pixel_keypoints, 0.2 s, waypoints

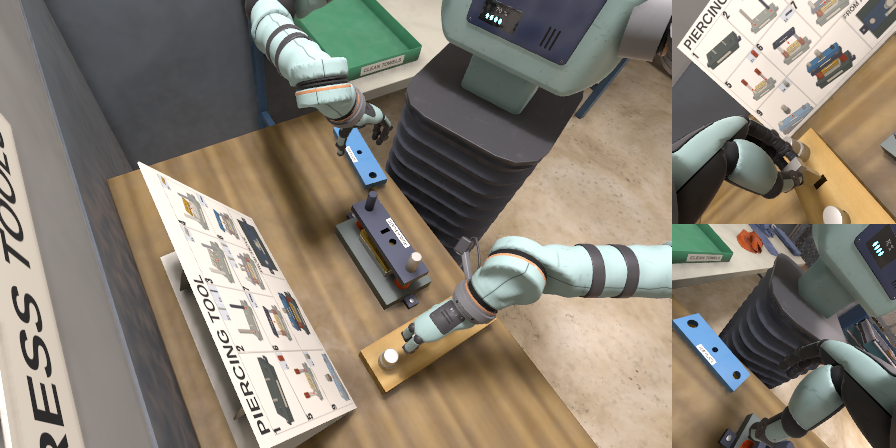R 44 -147 748, -9 53 85, 87 -37 32, 65, tips 13 1 104, 20 78 106, 5 78 105. L 133 184 661, -9 53 85, 85 -41 34, 9, tips 13 -29 104, 20 -50 105, 5 -50 105. Base. Camera 741, 9 -53 -85

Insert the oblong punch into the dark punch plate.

R533301500504389501541370499t500500500i500500500m500500500 L592613500576651497567658503t502486495i499506498m500507497 B500500500
